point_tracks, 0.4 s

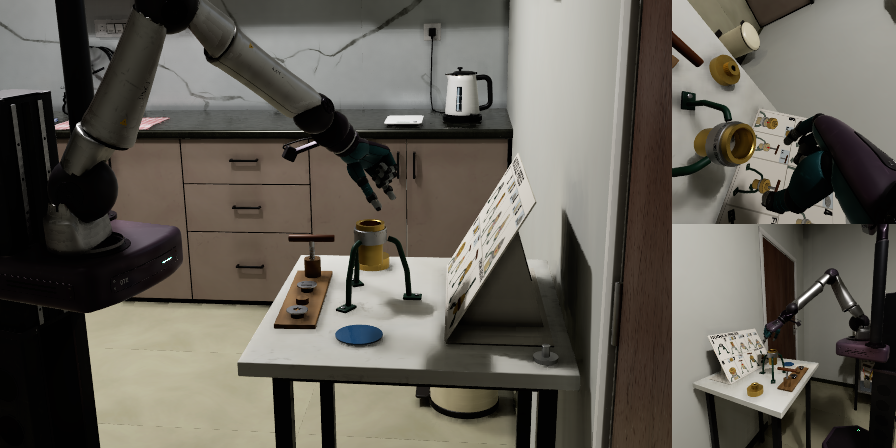R 95 -50 1667, 50 86 4, 38 -26 89, 46, tips 15 5 125, 15 89 126, 6 43 74, -10 40 66, -22 39 60. Base. Camera 630, -3 -96 -28
0: (352.2, 145.4, 1.663)
1: (377.1, 201.9, 1.638)
2: (388.1, 194.0, 1.697)
3: (0.015, 0.005, 0.125)
4: (0.015, 0.089, 0.126)
5: (0.006, 0.043, 0.074)
6: (-0.010, 0.040, 0.066)
7: (-0.022, 0.039, 0.060)
base: (0.000, 0.000, 0.000)

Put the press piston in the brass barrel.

0: (385.7, 139.9, 1.610)
1: (411.9, 198.2, 1.586)
2: (422.0, 190.1, 1.645)
7: (-0.021, 0.039, 0.059)
